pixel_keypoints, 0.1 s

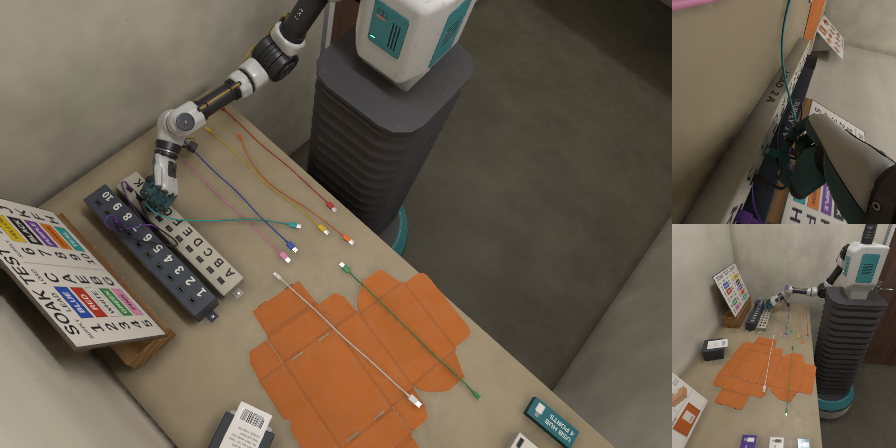R -495 -49 1235, -76 64 14, 60 76 -25, 0, tips 17 40 106, 20 55 108, 7 45 63, -10 43 56, -22 41 51. Base. Camera 2041, 11 -40 -91

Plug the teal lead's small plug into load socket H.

R342425504308465504311474505t502506497i500493496m500500501r500500500l501500500 B500500500
